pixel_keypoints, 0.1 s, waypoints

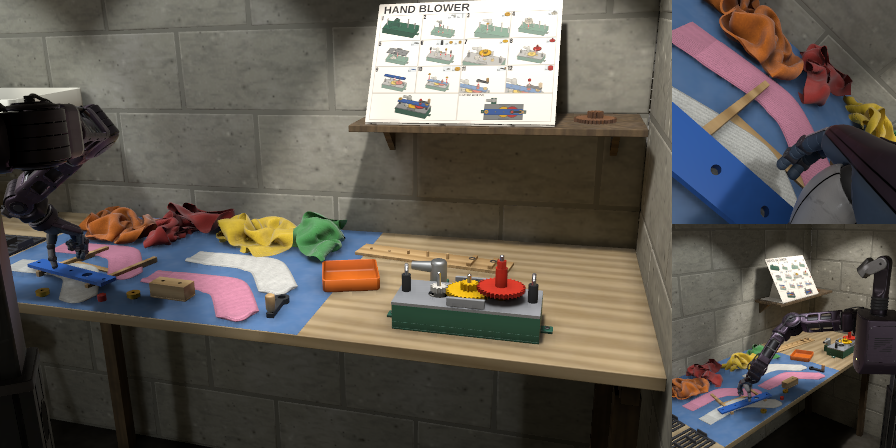R -629 83 1618, 4 96 29, 53 -27 80, 58, tips 12 4 105, 20 75 105, 6 74 105, -8 33 56, -18 33 50. Base. Camera 579, -4 -96 -29

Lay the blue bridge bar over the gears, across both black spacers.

R225481501221561503246546499t500500500i500500500m500500500r500501499l500500500 B500500500
